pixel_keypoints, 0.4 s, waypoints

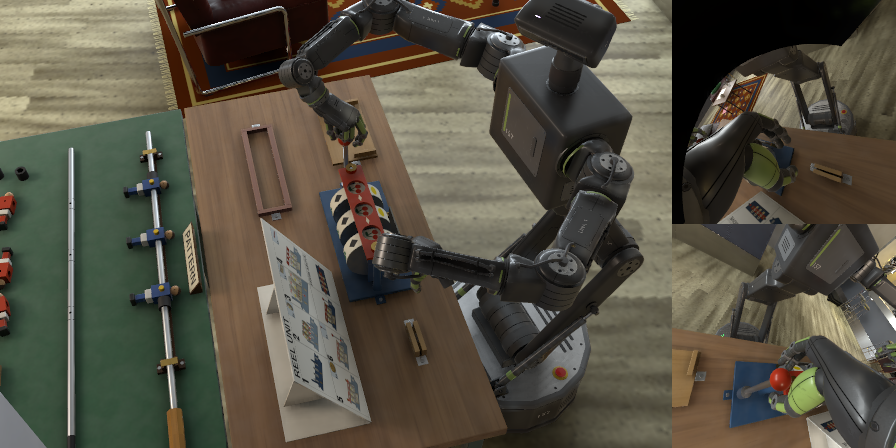R 23 -213 1887, 5 64 77, 96 19 -22, 43, tips 15 17 124, 24 76 125, 6 76 125, -10 40 66, -21 39 59. L 182 114 1569, 4 63 78, -57 65 -50, 35, tips 15 -22 124, 24 -72 125, 7 -72 125, -10 -40 66, -21 -39 59. Base. Camera 2392, -4 -63 -77

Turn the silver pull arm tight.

R506316499500373494516368505t500512500i500488500m500489500r500500500l501500499 L590528499580596499594566500t500500500i500500500m500500500r500500500l500500500 B500500500
